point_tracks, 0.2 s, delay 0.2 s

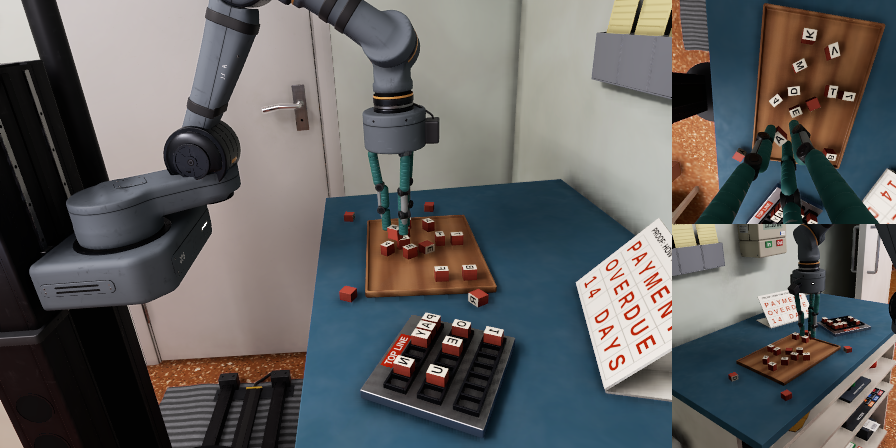R 110 -2 835, 9 91 41, 68 -36 64, 26. Base. Camera 424, -9 -91 -39
0: (394.6, 155.8, 0.786)
1: (389.5, 226.4, 0.821)
2: (405.1, 217.2, 0.850)
base: (0.000, 0.000, 0.000)

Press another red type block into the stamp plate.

0: (417.9, 173.4, 0.680)
1: (416.1, 250.7, 0.721)
2: (422.6, 245.4, 0.735)
